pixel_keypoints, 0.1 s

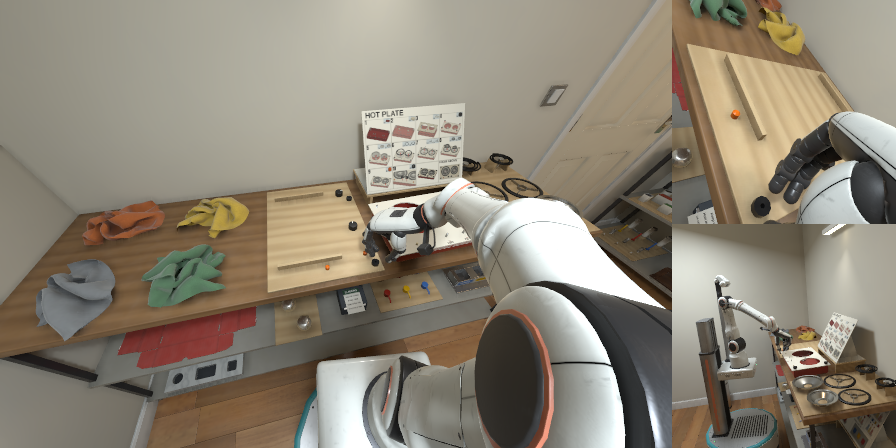R 140 92 695, 0 71 71, -79 -43 43, 29, tips 21 41 177, 33 91 178, 9 92 178, -14 57 94, -30 55 85. Base. Head -5 45. Camera 621, 0 -71 -71

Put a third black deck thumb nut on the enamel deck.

R545512530548557524532543529t500500500i500500500m500500500r500500500l500500500 B500500500 E500499
